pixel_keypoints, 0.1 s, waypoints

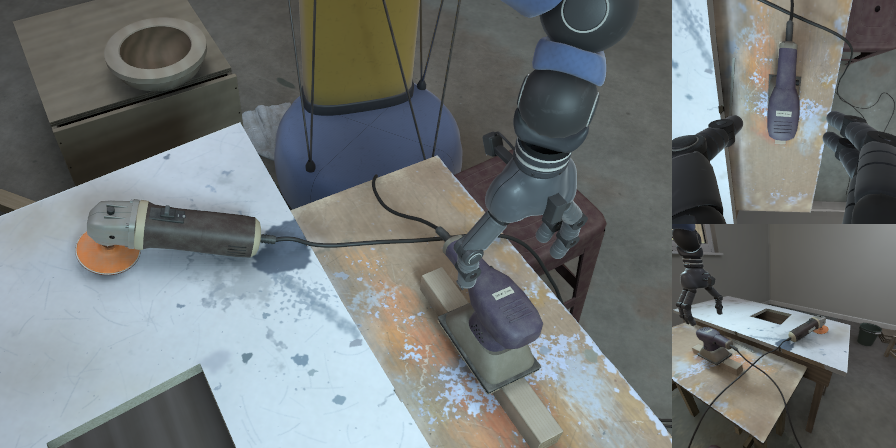R 227 42 927, 1 64 77, 90 -35 28, 110, tips 0 -67 177, 15 66 178, -15 66 178. Camera 997, 0 -64 -77

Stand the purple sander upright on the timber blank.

R696430472635553476716500475t500500500i500500500m500500500
